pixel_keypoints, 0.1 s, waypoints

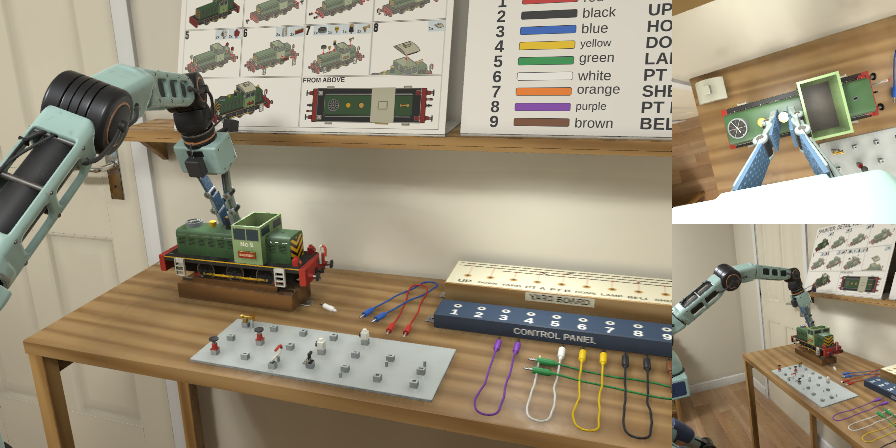R -221 -18 1392, 19 78 60, 92 7 -38, 14. Base. Camera 1376, -5 -95 -31

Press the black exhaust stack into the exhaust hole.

R375411500387484497396485501 B500500500
